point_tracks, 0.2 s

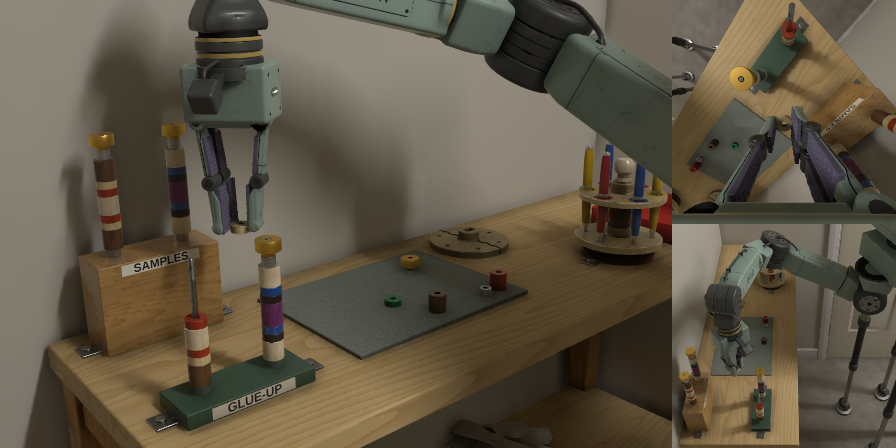R -97 -12 766, 2 95 30, -98 -4 20, 18. Camera 374, -2 -95 -30
0: (231.1, 90.9, 0.730)
1: (257.0, 211.5, 0.762)
2: (220.9, 210.1, 0.770)

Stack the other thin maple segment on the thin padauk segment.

0: (206.7, 78.4, 0.677)
1: (226.0, 208.2, 0.712)
2: (205.8, 207.4, 0.716)
